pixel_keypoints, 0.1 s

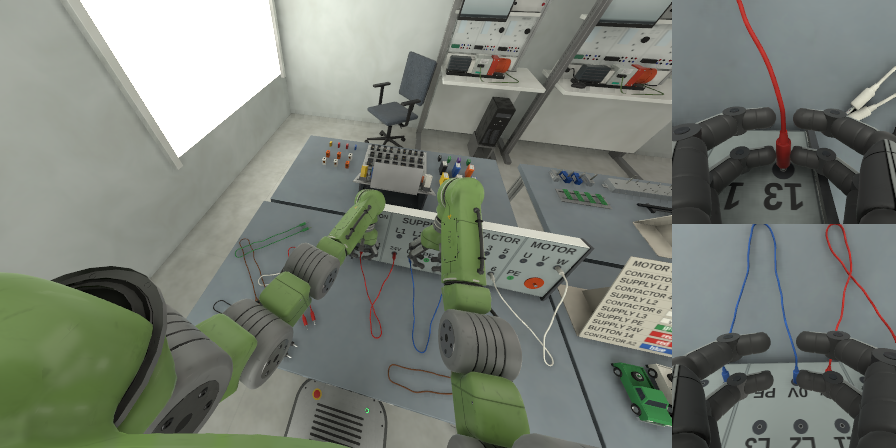R 276 125 681, -4 76 65, -97 -19 16, 19, tips 18 -18 131, 18 18 131, -18 18 130, -18 -17 131. L 95 119 862, -4 74 68, -97 -19 16, 13, tips 18 14 131, 18 -14 131, -18 -14 131, -18 14 131. Base. Head 14 50. Camera 1660, 0 -64 -77

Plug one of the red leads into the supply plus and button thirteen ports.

R602517500594561501584557499i500500500m500501500r500500500 L527512500520543499527545501t500498500i500504500m500504500r500498500
